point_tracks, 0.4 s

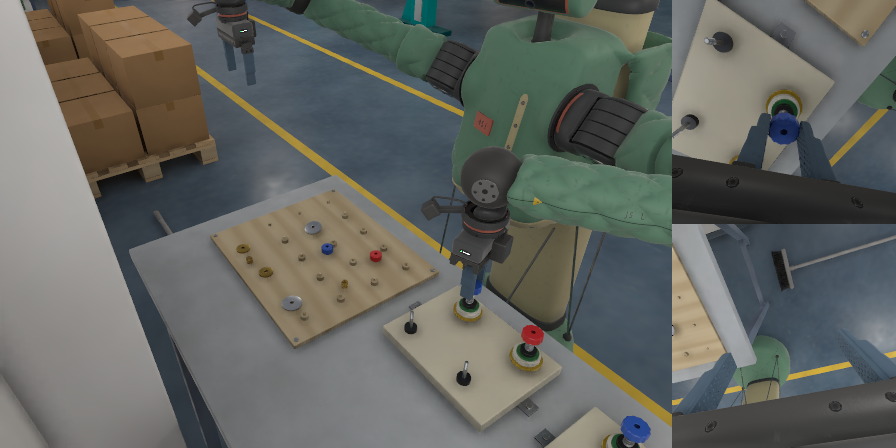R -226 -361 1195, 3 81 59, -51 -49 70, 110. L 229 101 843, 3 81 59, 61 -48 63, 30. Camera 1497, -3 -81 -59
0: (232.3, 18.1, 1.124)
1: (250.7, 79.0, 1.149)
2: (229.8, 63.7, 1.241)
10: (482.0, 226.0, 0.772)
11: (478.1, 275.5, 0.859)
12: (465.0, 292.1, 0.828)

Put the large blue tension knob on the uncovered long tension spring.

0: (232.3, 18.1, 1.124)
1: (250.7, 79.0, 1.149)
2: (229.8, 63.6, 1.241)
10: (481.5, 226.8, 0.773)
11: (483.5, 283.9, 0.844)
12: (459.3, 284.4, 0.845)
